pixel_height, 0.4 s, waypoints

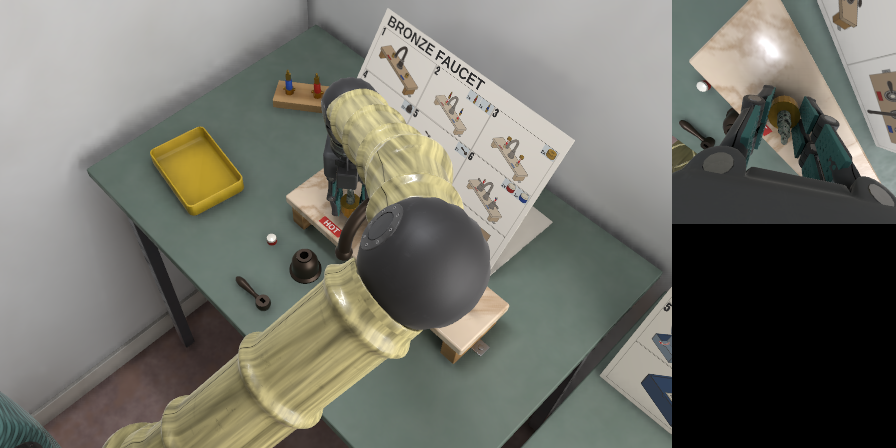R 12 1018 749, 0 100 0, 99 0 -15, 33. Camera 1129, -1 82 57, 100 1 0

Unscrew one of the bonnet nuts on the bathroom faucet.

R350199112500501500512
